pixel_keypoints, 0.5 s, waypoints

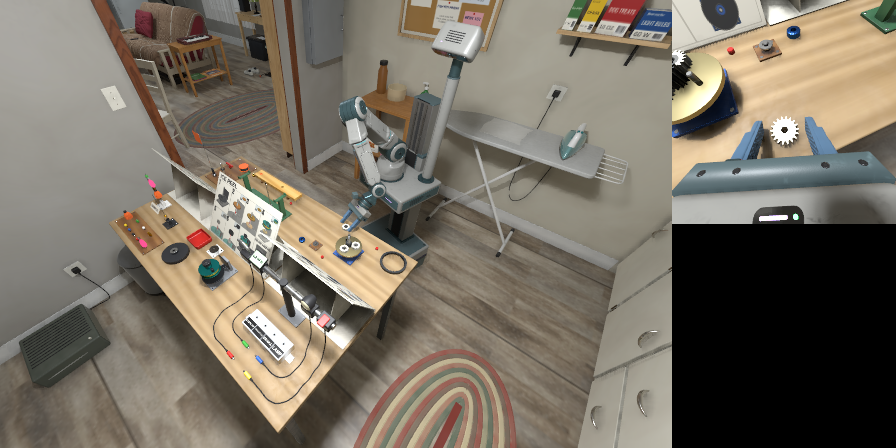R 50 5 1341, -62 74 26, -49 -62 61, 56. Base. Camera 1811, -1 -69 -72

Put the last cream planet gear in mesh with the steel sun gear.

R526473502511505511507498493 B500500500
